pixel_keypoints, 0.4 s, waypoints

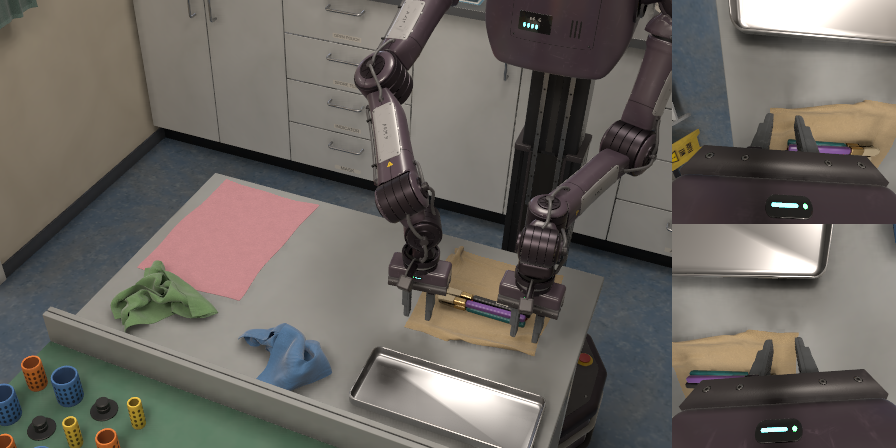R 158 168 1682, 2 78 62, -95 -18 25, 31. L 354 202 1630, 1 79 62, -91 -25 34, 30. Base. Camera 2069, -1 -78 -62

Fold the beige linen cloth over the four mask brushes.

R581581515591655513567644515 L692615515670679514696688516 B500500500
